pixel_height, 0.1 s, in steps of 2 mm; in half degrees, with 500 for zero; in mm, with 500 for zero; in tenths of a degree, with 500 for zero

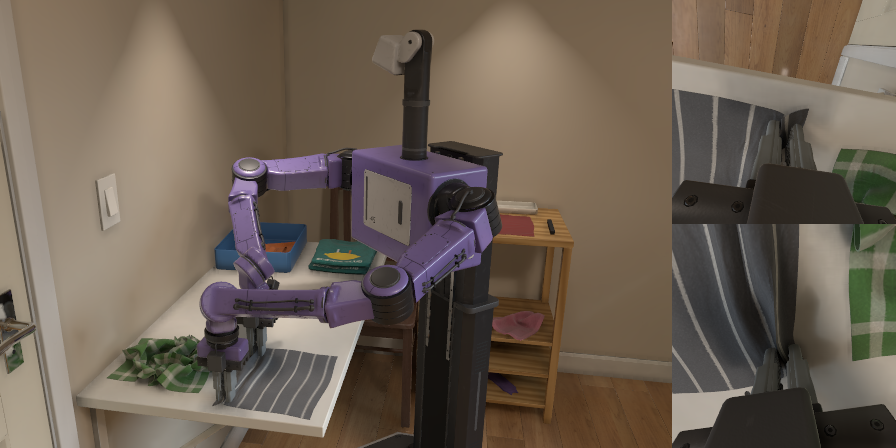R -189 733 1304, 0 100 0, -98 0 20, 12. L -233 733 1117, 0 100 0, -98 0 20, 11. Base. Camera 1526, 0 31 95, 100 0 0

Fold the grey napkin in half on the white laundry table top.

R257349395500500500499 L225394395500500499499 B500500500
